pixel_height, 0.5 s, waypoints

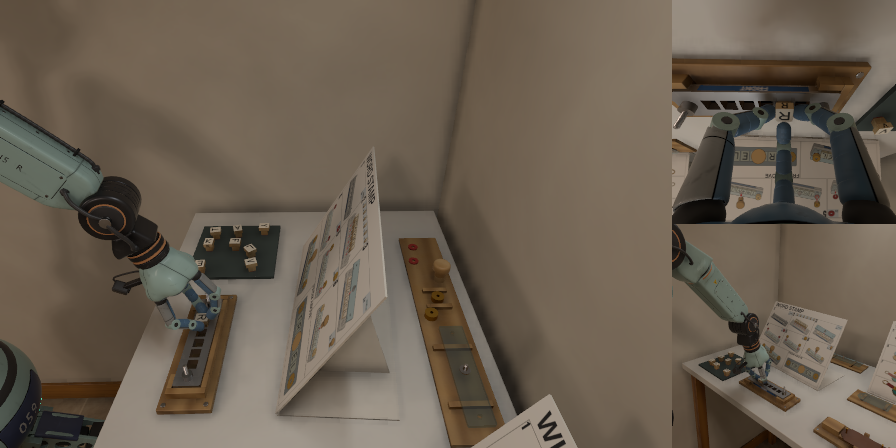R -230 567 519, 37 93 3, 42 -19 89, 17, tips 0 -19 147, 17 10 147, -10 5 144. Base. Camera 618, 1 58 82, 100 -1 0

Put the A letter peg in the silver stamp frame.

R203314052500500500517t500493500i505503500m489506502
